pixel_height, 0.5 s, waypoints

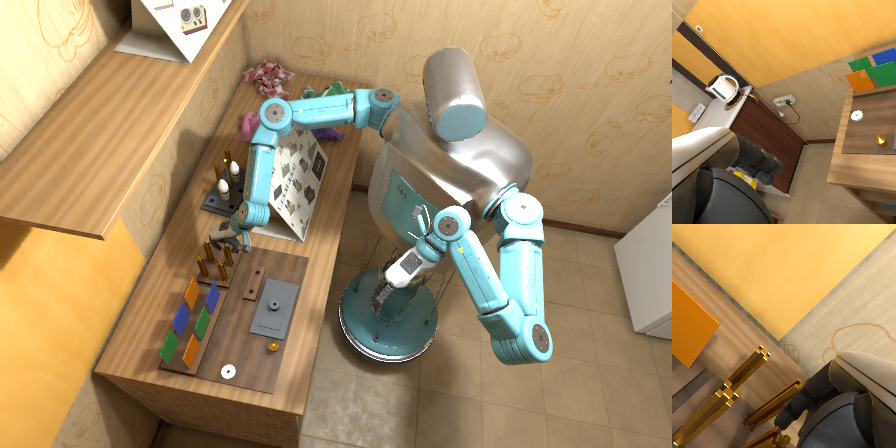R -270 1147 699, 0 100 0, -98 0 19, 17, tips 15 24 124, 15 70 126, 6 43 74. L 193 884 444, 0 100 0, 77 0 64, 96, tips 15 12 123, 21 -106 124, 4 -106 125. Base. Camera 1271, 5 82 58, 100 -7 0

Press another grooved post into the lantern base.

R225248120500500500494t500504500i500495500m500500500 L393288388 B500500500
